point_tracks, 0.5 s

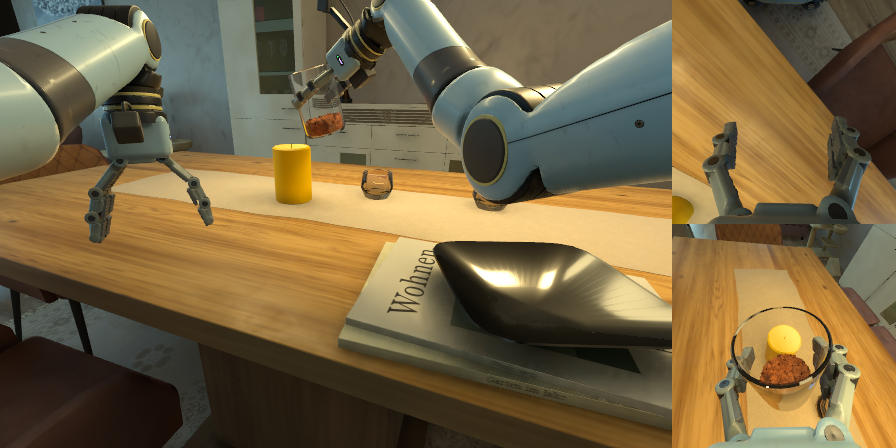R -48 -245 641, -61 30 73, 57 -48 67, 79. L -239 9 439, 4 96 27, -92 14 -36, 104. Camera 232, 0 -93 -37
0: (350.1, 56.9, 0.553)
1: (294.2, 103.8, 0.608)
2: (325.5, 92.7, 0.674)
10: (138.8, 137.9, 0.407)
11: (102.8, 237.3, 0.417)
12: (206.2, 223.5, 0.462)

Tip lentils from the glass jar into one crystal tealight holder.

0: (396.5, 67.8, 0.588)
1: (358.7, 119.1, 0.674)
2: (374.0, 103.1, 0.708)
10: (138.6, 138.1, 0.406)
11: (102.5, 237.6, 0.417)
12: (206.0, 223.7, 0.461)
